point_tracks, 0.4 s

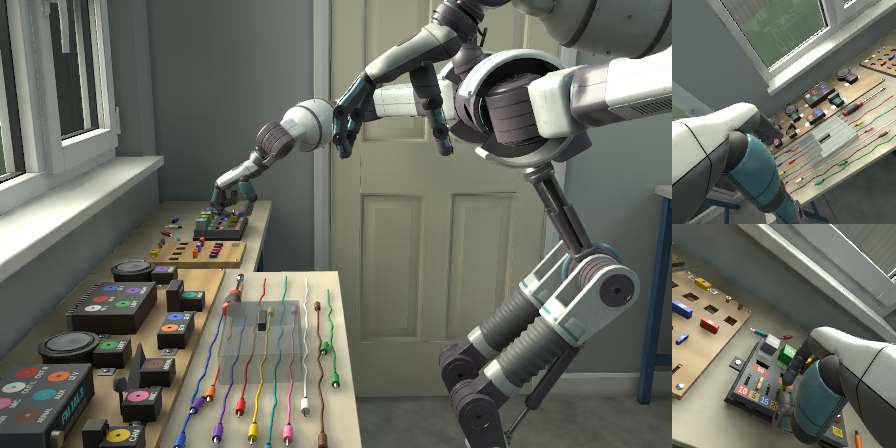R -292 -18 1817, -5 96 28, -100 -6 2, 4, tips 24 40 134, 27 72 136, 9 56 78. L 85 -114 921, 0 97 25, 100 0 -1, 119, tips 22 14 152, 30 -130 154, 6 -130 154. Base. Camera 487, 0 -97 -25
0: (231.8, 175.0, 1.783)
1: (235.9, 216.9, 1.817)
2: (227.4, 216.4, 1.817)
3: (0.024, 0.040, 0.134)
4: (0.027, 0.072, 0.136)
5: (0.009, 0.056, 0.078)
10: (396.4, 56.5, 0.891)
11: (442.8, 143.3, 0.921)
12: (345.6, 142.9, 0.922)
13: (0.022, 0.014, 0.152)
14: (0.030, -0.130, 0.154)
15: (0.006, -0.130, 0.154)
base: (0.000, 0.000, 0.000)

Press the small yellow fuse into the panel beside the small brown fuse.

0: (231.9, 177.0, 1.786)
1: (235.3, 218.8, 1.819)
2: (228.2, 218.4, 1.819)
3: (0.026, 0.050, 0.129)
4: (0.029, 0.062, 0.130)
10: (396.4, 56.4, 0.891)
11: (442.8, 143.2, 0.921)
12: (345.5, 142.9, 0.922)
